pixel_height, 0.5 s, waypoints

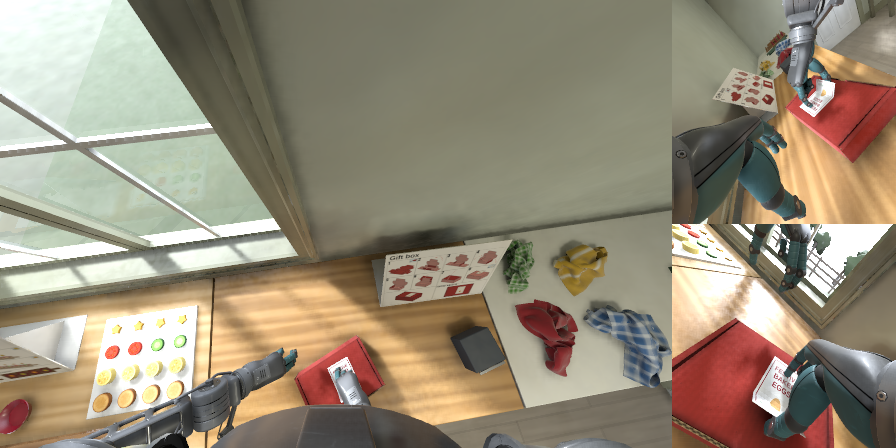R 31 868 -218, 1 100 -4, -49 4 87, 45, tips 15 6 125, 15 88 125, 6 44 71, -10 40 63. L -178 792 -142, -5 99 13, -95 -1 -31, 78, tips 15 0 125, 23 -93 126, 6 -93 125, -10 -40 66. Base. Head 0 69. Camera 965, 0 93 36, 100 0 0

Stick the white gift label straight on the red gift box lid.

R345382093499500499509t497490500i499500500m500500501r500500501 L277360172500500500501t500500500i500500500m500500500r500500500 B500500500 E500500
